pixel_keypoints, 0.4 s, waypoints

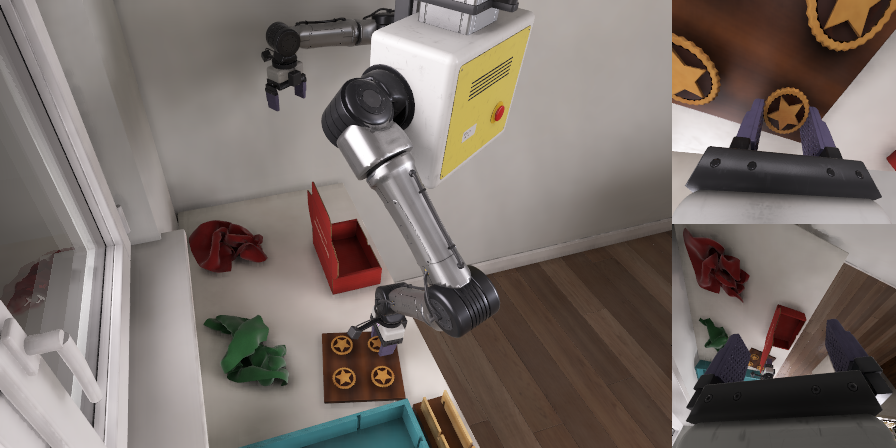R -141 -363 1403, 0 74 67, 67 -49 55, 94. L 122 312 1279, -10 76 64, -30 -64 71, 47. Base. Camera 1117, 0 -74 -67

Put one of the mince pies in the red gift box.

R448252500 L553631500540657502551692498 B500500500
